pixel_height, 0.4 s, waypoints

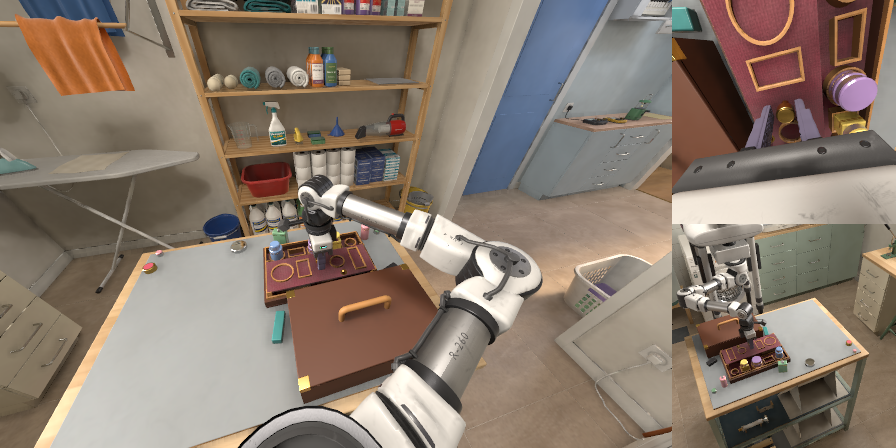R -46 481 435, -1 100 0, -26 -1 96, 31. Base. Camera 568, 0 62 78, 100 0 0

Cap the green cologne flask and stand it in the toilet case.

R327243128500500500500 B500500500
